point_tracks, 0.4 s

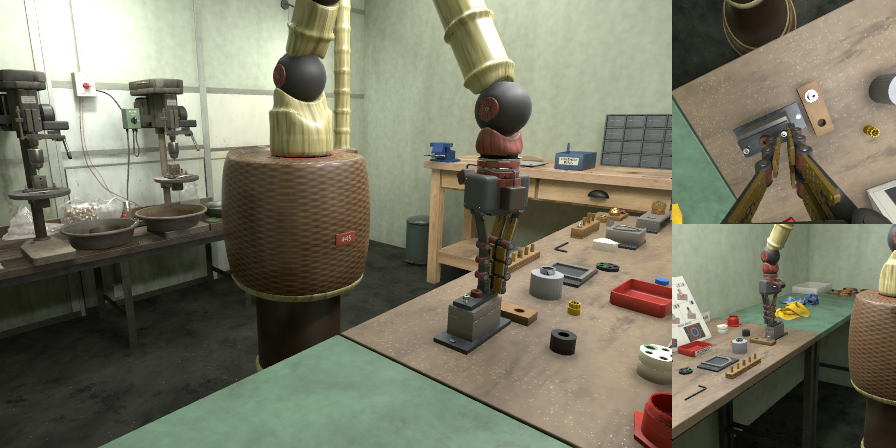R 257 94 746, 1 97 23, 92 -9 37, 9. Base. Camera 1174, -1 -97 -23
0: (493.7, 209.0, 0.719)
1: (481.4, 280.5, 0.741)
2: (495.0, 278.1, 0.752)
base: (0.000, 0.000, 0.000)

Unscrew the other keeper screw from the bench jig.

0: (494.3, 208.8, 0.723)
1: (487.5, 281.2, 0.739)
2: (491.0, 276.7, 0.760)
